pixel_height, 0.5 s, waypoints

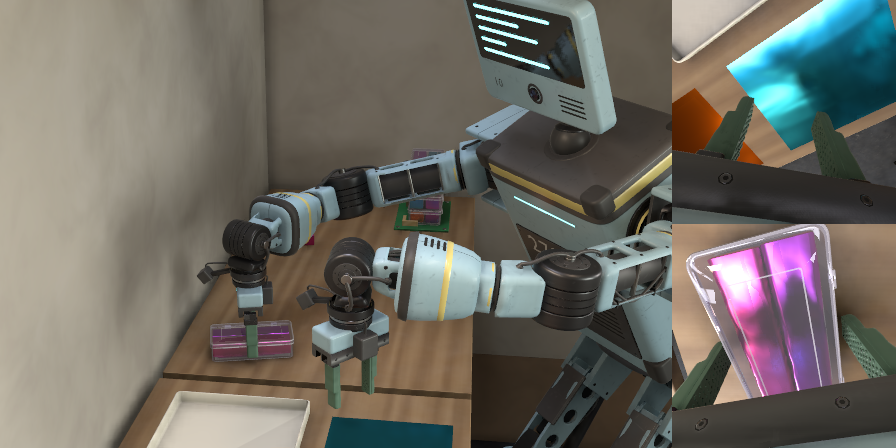R -168 923 1732, 1 100 1, -12 -1 99, 101. L 22 791 1310, 1 100 0, 79 -1 61, 55. Base. Camera 950, 0 37 93, 100 0 0

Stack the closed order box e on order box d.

R251331039500500500483 L350391158 B500500500
